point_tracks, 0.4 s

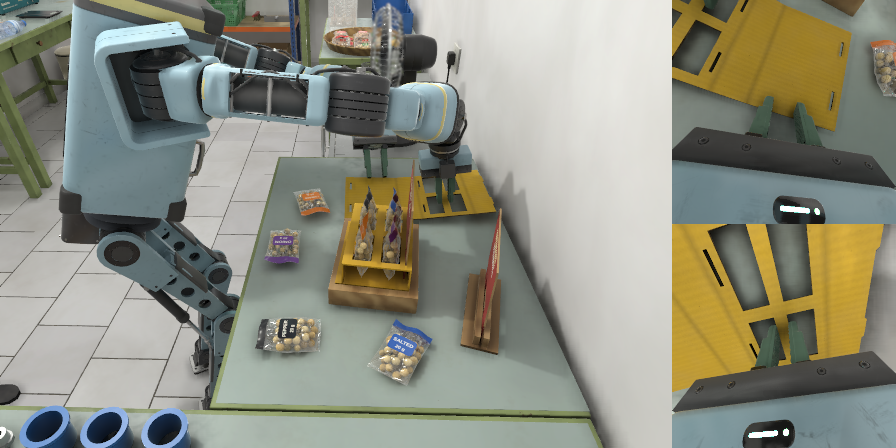R 260 -65 1049, 15 80 58, 99 -10 -11, 15. L 108 -134 1155, 7 99 -14, -100 6 -7, 30. Base. Camera 605, -1 -80 -60
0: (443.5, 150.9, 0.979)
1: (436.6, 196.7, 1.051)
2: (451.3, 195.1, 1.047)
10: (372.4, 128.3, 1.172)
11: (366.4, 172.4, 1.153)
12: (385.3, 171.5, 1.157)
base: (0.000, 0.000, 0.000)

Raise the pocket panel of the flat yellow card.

0: (413.0, 140.5, 0.966)
1: (432.6, 182.5, 1.027)
2: (443.0, 177.0, 1.018)
10: (372.3, 131.5, 1.176)
11: (366.3, 175.7, 1.159)
12: (385.1, 174.8, 1.163)
